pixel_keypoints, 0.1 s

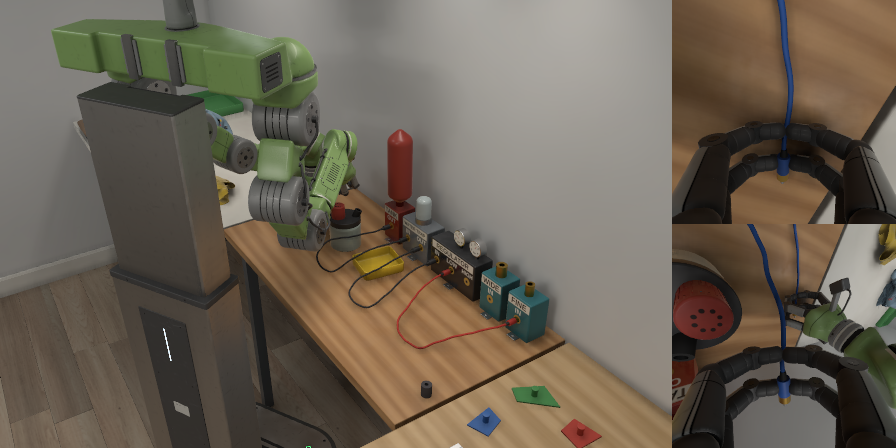R 8 -122 1966, -1 32 95, -66 -71 23, 0, tips 19 -7 131, 18 6 130, -18 11 128, -18 -12 129. L -63 -32 2160, 5 86 51, -74 -31 60, 0, tips 18 8 130, 18 -6 130, -18 -12 129, -18 12 129. Base. Camera 1061, -5 -86 -51

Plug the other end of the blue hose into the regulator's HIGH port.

R502412500t500522480i500468472m500470476r500530476 L477436500477483500482485500t500479483i500531472m500531475r500470475 B500500500
